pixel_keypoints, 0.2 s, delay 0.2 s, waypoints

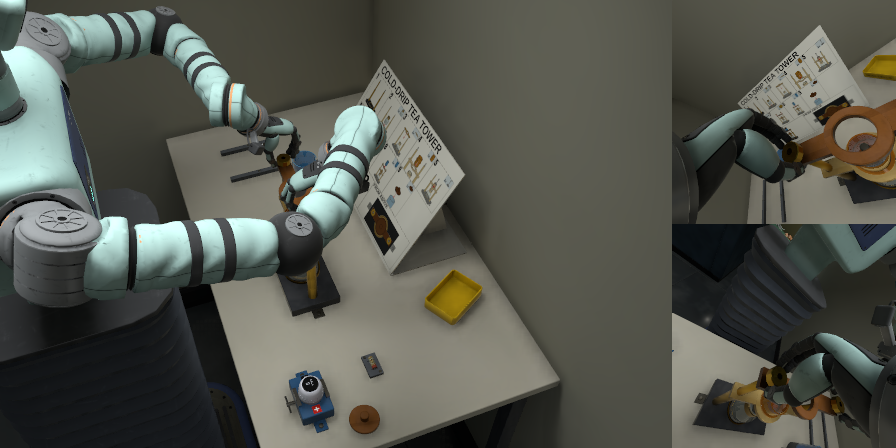R -53 -27 1306, 1 66 75, -100 1 1, 31, tips 12 18 105, 18 61 105, 4 62 105. L -106 -133 1402, 1 66 75, -76 49 -42, 31, tips 13 -17 105, 17 -61 106, 3 -61 105. Base. Camera 2012, -1 -67 -75

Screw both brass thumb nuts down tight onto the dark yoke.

R469407501482477501460477501t500506500i500495500m500495500 L442329501438407502454393499t500495500i500507499m500505500 B500500499
